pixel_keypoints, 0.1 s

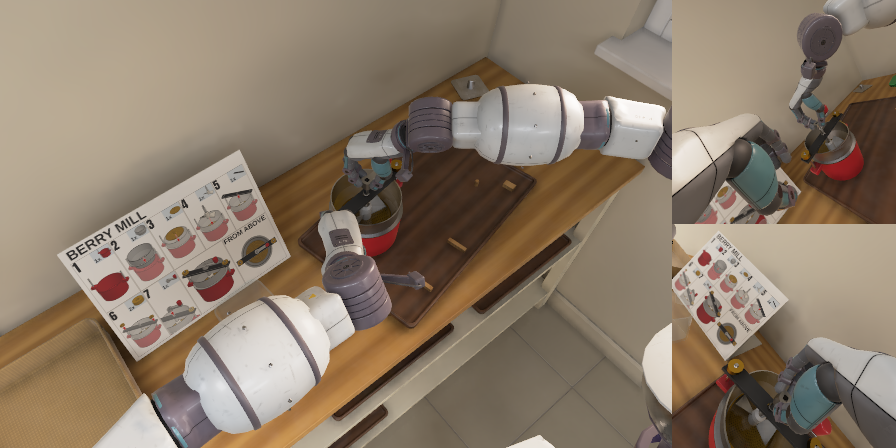R 69 -98 1201, 3 52 86, -86 -42 29, 14, tips 22 40 152, 33 73 154, 9 76 154. L 7 50 1019, -7 29 95, 25 93 -27, 37, tips 21 -29 153, 34 -86 155, 9 -87 155. Base. Camera 1146, -2 -57 -82

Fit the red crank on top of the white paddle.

R531383502533436504526431501t501517494i499493498m500490495 L508512500506562499499515501t500500500i500499501 B500500500
